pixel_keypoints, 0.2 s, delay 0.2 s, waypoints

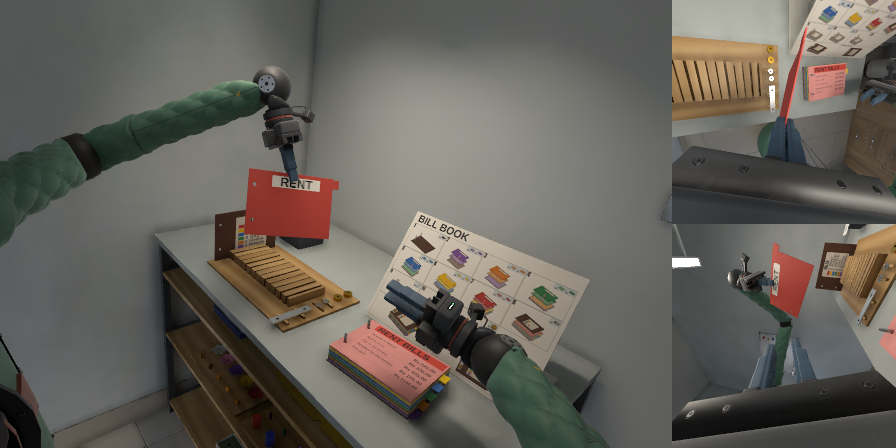R 106 126 770, -76 -46 46, -4 73 68, 22. L -102 -111 980, 21 97 14, 45 3 -89, 1. Base. Camera 605, 10 -93 -36

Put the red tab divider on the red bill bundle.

R580593570526536527522555539 L445355484454429449453432444 B500500500
